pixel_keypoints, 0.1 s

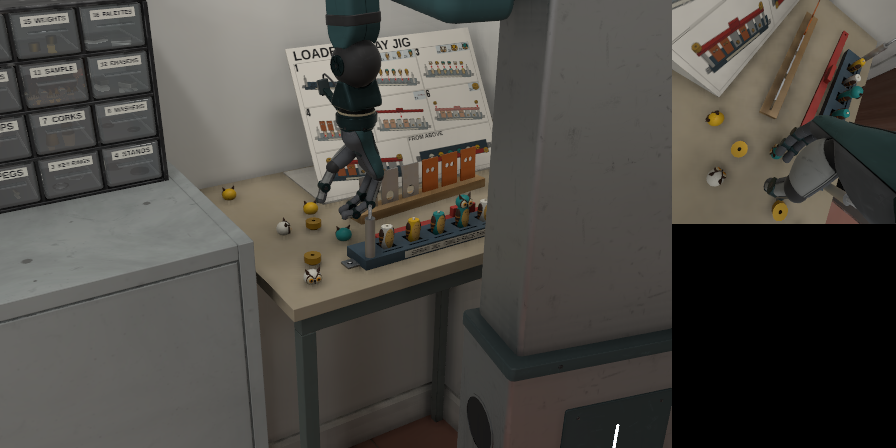R -2 -35 1226, -57 80 20, 78 44 44, 34, tips 15 23 125, 23 71 125, 7 72 126. Base. Camera 551, -2 -91 -42

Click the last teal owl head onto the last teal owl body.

R539378499484456501509478500t500500500i500500500m500500500 B500500500
